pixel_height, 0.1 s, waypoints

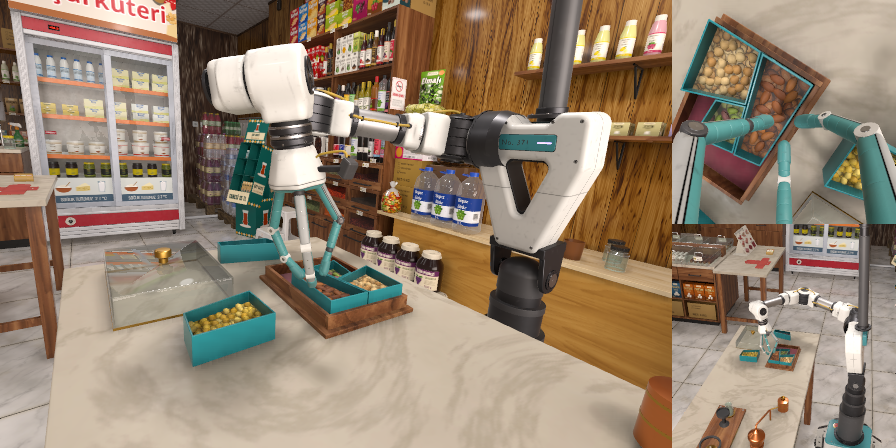R -26 206 514, 17 98 12, -80 21 -56, 27, tips 0 -20 199, 17 10 200, -17 10 199. Base. Camera 277, 1 23 97, 100 -6 0

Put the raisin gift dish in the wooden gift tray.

R311270077501501500501t500499501i500501500m500501500 B500499500
